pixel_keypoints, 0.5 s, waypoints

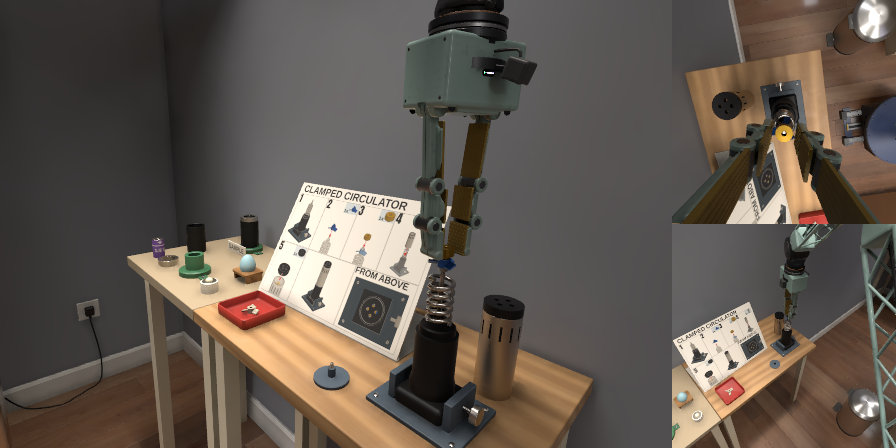R 147 18 509, -3 97 23, -90 8 -44, 34. Camera 395, 3 -97 -23

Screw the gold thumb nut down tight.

R618382500609512525609526473
